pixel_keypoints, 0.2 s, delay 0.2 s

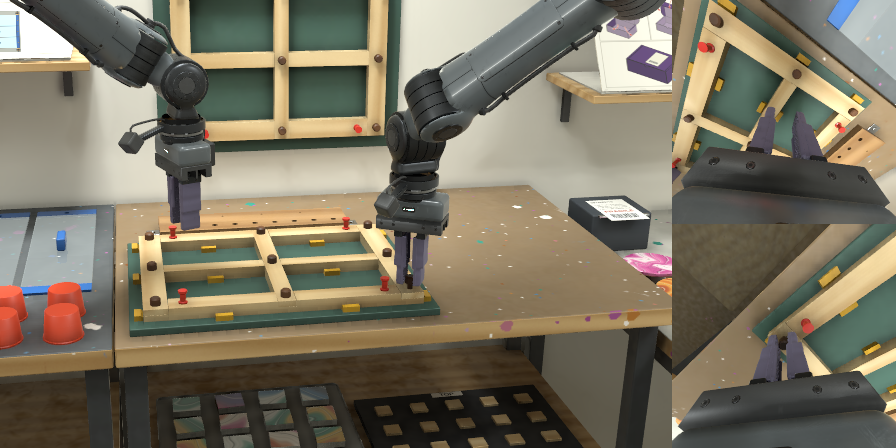R 108 73 1469, -1 94 33, -95 -12 29, 13. L -227 -10 1522, -1 94 33, -54 -29 79, 26. Base. Camera 608, 2 -94 -33

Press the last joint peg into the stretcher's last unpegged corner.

R576466502588585501558578503 L346374500
